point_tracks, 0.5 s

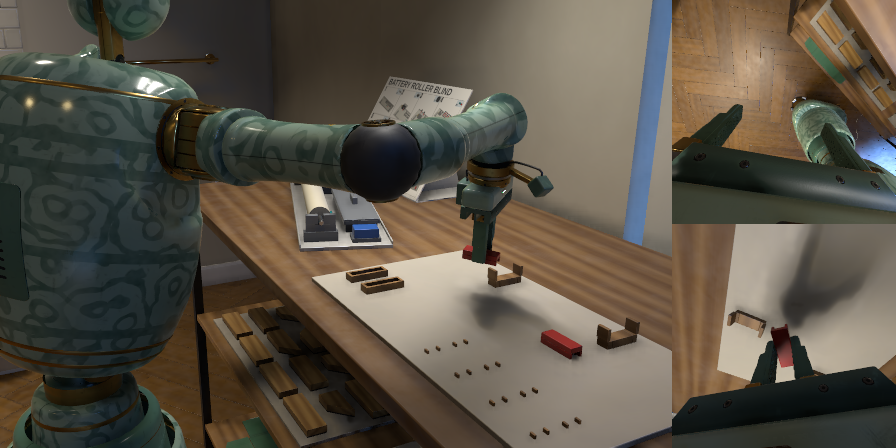R 232 43 1072, 0 91 41, -49 36 -79, 20. L -534 -154 1568, 1 95 30, 81 17 -56, 110. Base. Camera 442, -1 -95 -30
0: (488.0, 179.5, 1.023)
1: (485.1, 245.5, 1.088)
2: (477.0, 255.4, 1.056)
10: (99.3, 104.4, 1.532)
11: (122.8, 159.8, 1.531)
12: (88.0, 153.4, 1.604)
base: (0.000, 0.000, 0.000)

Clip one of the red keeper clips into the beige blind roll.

0: (413.1, 159.0, 1.136)
1: (410.0, 218.3, 1.205)
2: (407.8, 225.8, 1.180)
10: (99.3, 104.6, 1.532)
11: (122.8, 159.9, 1.531)
12: (88.0, 153.5, 1.604)
